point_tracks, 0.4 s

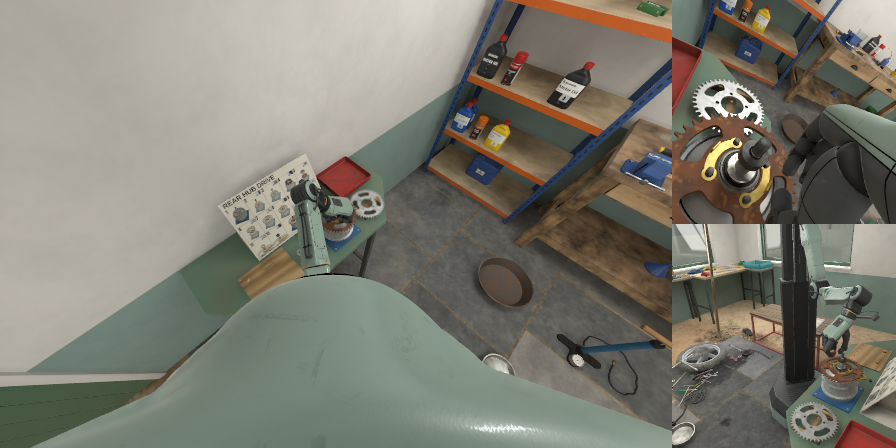R 11 -19 957, -1 53 85, 95 -26 17, 8, tips 22 37 129, 24 75 131, 8 53 90, -14 49 80. Base. Head -3 58. Camera 973, 0 -53 -85
0: (338.3, 200.3, 0.855)
1: (334.4, 219.1, 0.955)
2: (340.8, 217.4, 0.960)
3: (0.022, 0.037, 0.129)
4: (0.024, 0.075, 0.131)
5: (0.008, 0.053, 0.090)
6: (-0.014, 0.049, 0.080)
base: (0.000, 0.000, 0.000)
head: (-0.055, 1.013)

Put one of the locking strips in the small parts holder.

0: (339.5, 200.5, 0.870)
1: (335.8, 219.1, 0.969)
2: (342.0, 217.4, 0.974)
4: (0.023, 0.074, 0.131)
5: (0.008, 0.052, 0.090)
6: (-0.014, 0.049, 0.079)
